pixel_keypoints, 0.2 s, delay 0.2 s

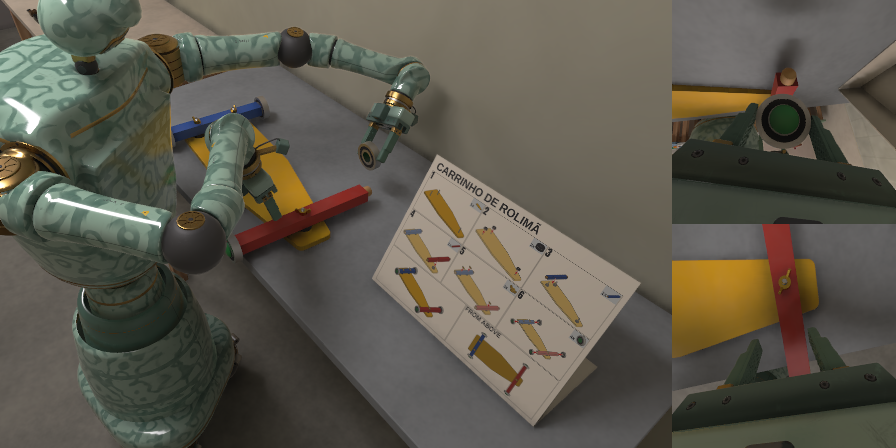R -150 -40 1148, 23 59 77, 59 55 -60, 62. L 87 -168 1266, -45 89 1, 56 29 -78, 67. Base. Camera 1648, 1 -74 -67

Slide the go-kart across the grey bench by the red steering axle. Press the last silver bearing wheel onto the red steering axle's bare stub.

R410416499421457499440486499 L557327499544399502525390496 B518517459
